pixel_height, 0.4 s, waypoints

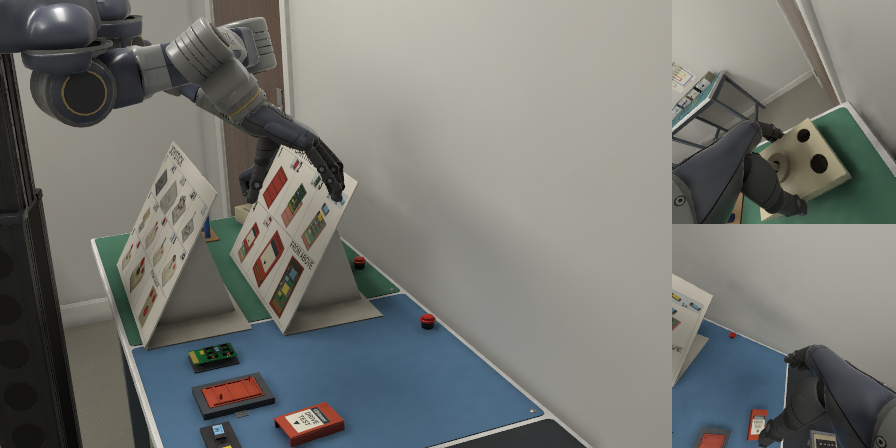R -74 344 1105, 0 100 0, 99 0 12, 96, tips 15 -12 123, 21 106 124, 4 106 125, -13 107 122, -28 104 102. L -199 625 1897, -1 100 -1, 57 0 -82, 91, tips 15 5 124, 24 -101 125, 6 -101 125, -10 -43 56, -22 -42 51. Base. Camera 666, -1 34 94, 100 4 0

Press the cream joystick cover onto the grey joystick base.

R293192322t500500500 L264210032499500500484t502452497i499525502m499524499r500500500l500500500 B500500500
